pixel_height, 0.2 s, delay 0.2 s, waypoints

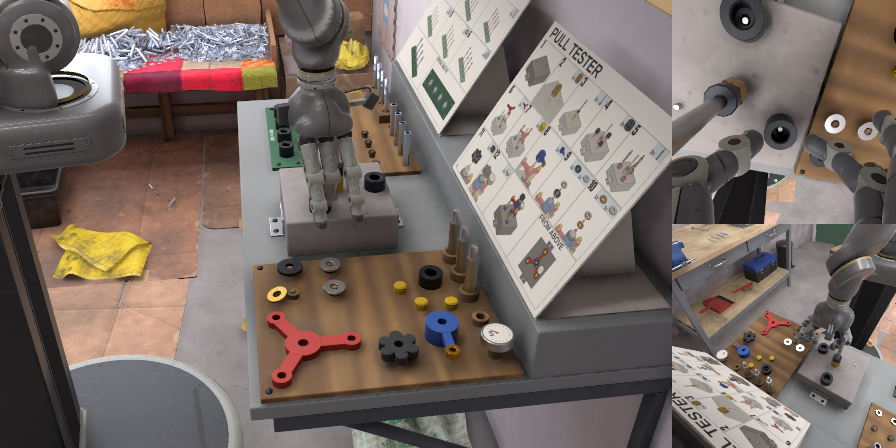R -29 610 1043, 1 100 -5, 32 -5 -94, 41, tips 0 -33 176, 30 95 176, 0 31 178, -30 97 176. Camera 716, 0 55 84, 100 0 0

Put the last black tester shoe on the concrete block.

R337199117500540500507t500497500i500527483m500502500r500525483
